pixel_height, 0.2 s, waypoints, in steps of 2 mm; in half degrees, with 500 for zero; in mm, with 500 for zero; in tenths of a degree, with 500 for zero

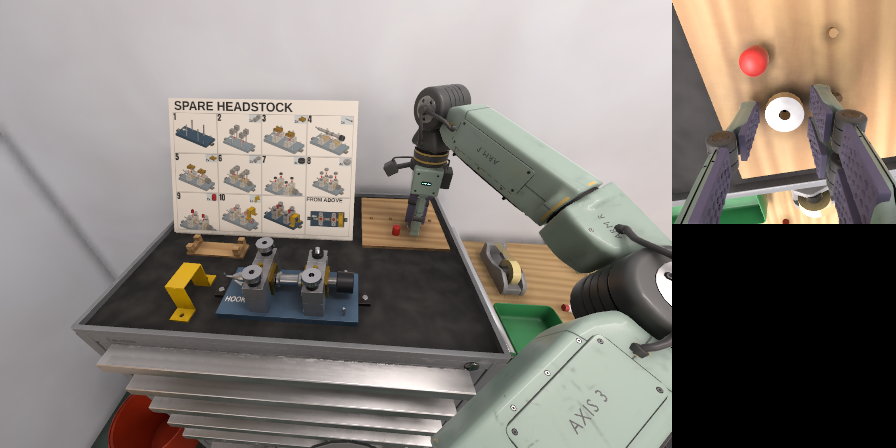R 182 353 470, 0 100 0, 27 0 96, 38. Base. Camera 1348, 0 61 79, 100 0 0

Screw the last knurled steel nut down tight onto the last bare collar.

R414222496 B500500500
